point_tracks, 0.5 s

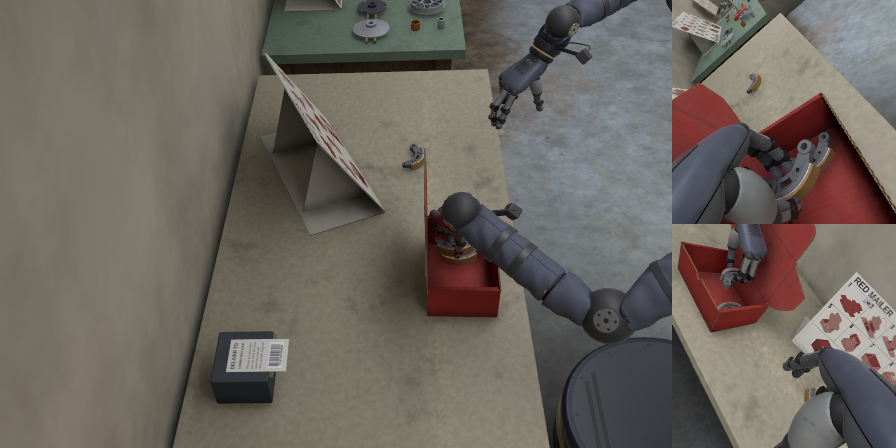R 419 -251 1743, 7 72 69, -90 35 -27, 96, tips 15 -12 123, 24 106 124, 6 106 125, -10 40 67, -21 39 59. L 254 46 1598, 7 72 69, 3 69 -73, 23, tips 14 -28 124, 23 -66 125, 6 -65 125, -10 -43 56, -22 -42 51. Base. Camera 1251, -7 -72 -69
0: (522.7, 68.5, 1.660)
1: (538.3, 105.9, 1.758)
2: (496.3, 121.4, 1.727)
3: (0.015, -0.012, 0.123)
4: (0.024, 0.106, 0.124)
5: (0.006, 0.106, 0.125)
6: (-0.010, 0.040, 0.067)
7: (-0.021, 0.039, 0.059)
10: (458.2, 202.5, 1.515)
11: (457.2, 252.1, 1.582)
12: (454.3, 237.8, 1.613)
13: (0.014, -0.028, 0.124)
14: (0.023, -0.066, 0.125)
15: (0.006, -0.065, 0.125)
16: (-0.010, -0.043, 0.056)
17: (-0.022, -0.042, 0.051)
base: (0.000, 0.000, 0.000)

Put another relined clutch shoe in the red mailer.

0: (522.7, 68.4, 1.660)
1: (538.4, 105.8, 1.758)
2: (496.3, 121.4, 1.727)
5: (0.007, 0.106, 0.125)
10: (456.7, 227.1, 1.563)
11: (455.4, 271.7, 1.635)
12: (453.5, 262.4, 1.655)
13: (0.018, -0.055, 0.114)
14: (0.022, -0.052, 0.121)
15: (0.006, -0.052, 0.120)
